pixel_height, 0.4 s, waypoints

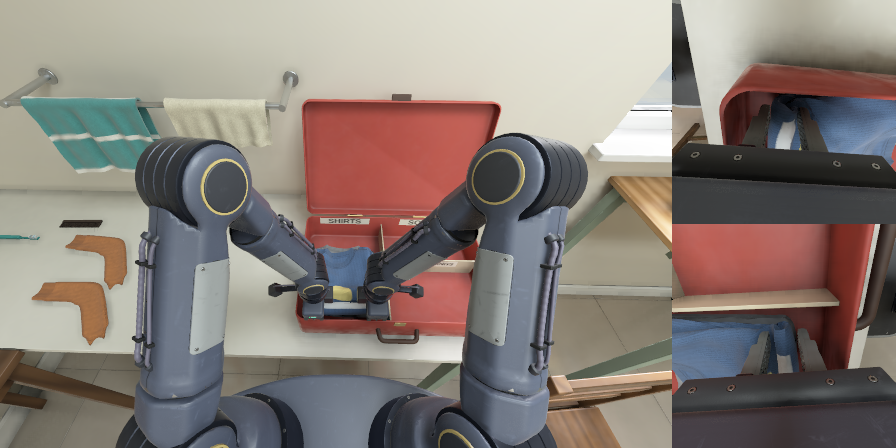R 96 721 310, 0 99 11, -1 11 -99, 32. L -52 722 311, 0 99 10, 1 -10 99, 32. Base. Head 0 50. Camera 777, 0 77 64, 100 0 0

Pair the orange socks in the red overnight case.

R372308073 L315308073 B500500500 E499500
